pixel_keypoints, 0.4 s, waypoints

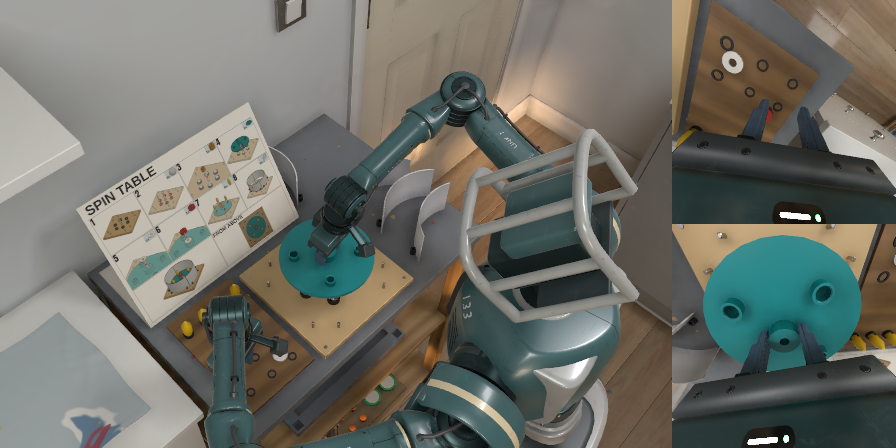R -17 57 1426, -16 51 84, -59 64 -50, 40. L -181 276 1308, -2 61 80, -45 71 -55, 41. Base. Camera 1282, 2 -60 -80

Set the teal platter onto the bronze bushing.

R500498504498531502483554506 L398671500 B500500500
